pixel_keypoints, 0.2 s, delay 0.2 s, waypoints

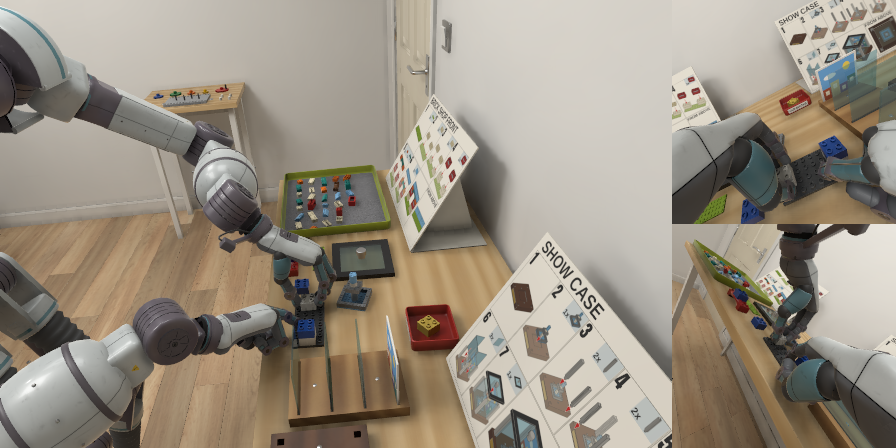R -121 258 928, 34 75 56, 72 -60 36, 0, tips 45 95 117, 40 136 149, 7 50 80. L -60 155 1011, 15 90 41, -99 15 3, 25, tips 21 -34 153, 30 -80 155, 6 -81 154. Camera 690, -8 -85 -52

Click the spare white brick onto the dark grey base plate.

R414643511434711506441700507t500500500i500483506m500500500 L463538505466614504480610505t504467488i499522492m501511496
